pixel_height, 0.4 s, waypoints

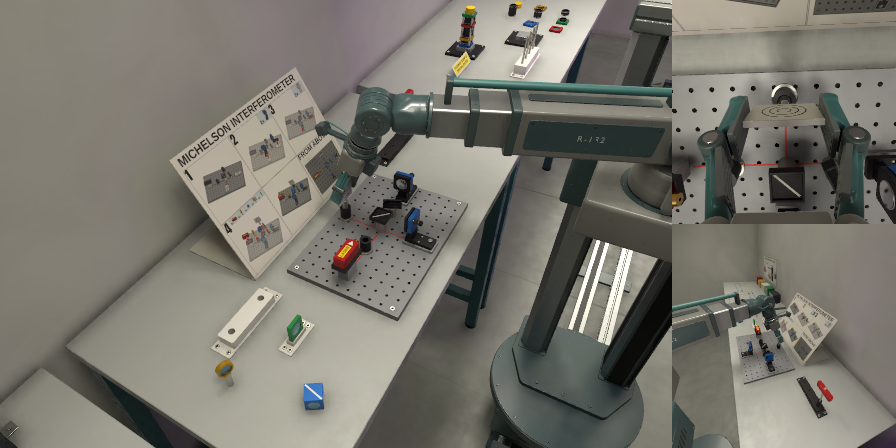R -22 704 865, -29 94 18, 51 0 86, 55. Base. Camera 800, -4 68 73, 100 6 0

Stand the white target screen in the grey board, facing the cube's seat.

R343192085500500500494
